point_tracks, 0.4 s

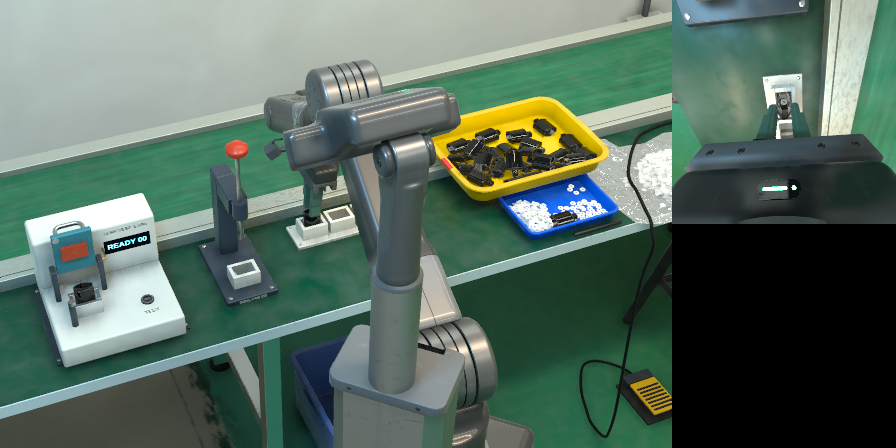R -47 -35 2179, -7 79 61, -40 -59 71, 19. Camera 1430, 1 -77 -63
0: (314.5, 154.4, 2.105)
1: (314.7, 211.0, 2.165)
2: (307.1, 199.5, 2.193)

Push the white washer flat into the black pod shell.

0: (312.9, 152.6, 2.101)
1: (313.5, 210.0, 2.160)
2: (305.0, 197.2, 2.190)
